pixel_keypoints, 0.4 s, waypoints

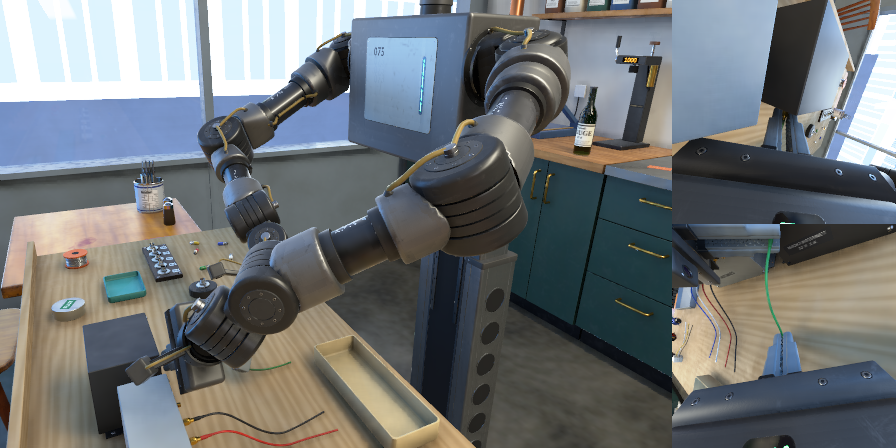R -151 224 798, -17 87 -46, -70 23 67, 1. L -241 198 728, -56 38 74, -28 -92 26, 7. Base. Camera 512, 2 -94 -34

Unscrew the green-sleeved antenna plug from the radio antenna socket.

R424602502408706503403707498 L356622538333678518340715495 B500500500
